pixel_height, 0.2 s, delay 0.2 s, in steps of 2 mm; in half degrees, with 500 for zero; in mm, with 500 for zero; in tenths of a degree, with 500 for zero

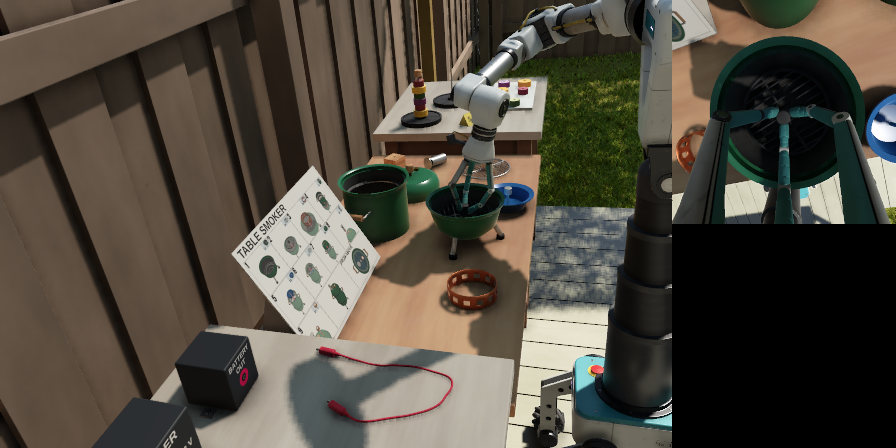R 245 750 1408, -24 97 4, 89 20 41, 17, tips 0 -15 198, 12 8 199, -13 8 199. Base. Camera 1578, -7 47 88, 99 14 0

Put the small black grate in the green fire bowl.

R465210408500500500487t500501500i499500500m500500501 B500500500
